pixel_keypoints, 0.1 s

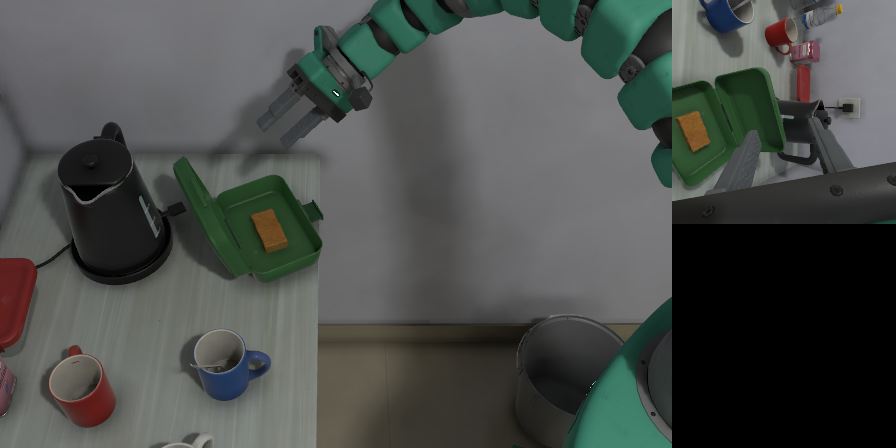R -90 -143 1128, -74 64 20, -50 -32 -81, 53. Camera 1083, 0 -63 -78

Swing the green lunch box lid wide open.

done
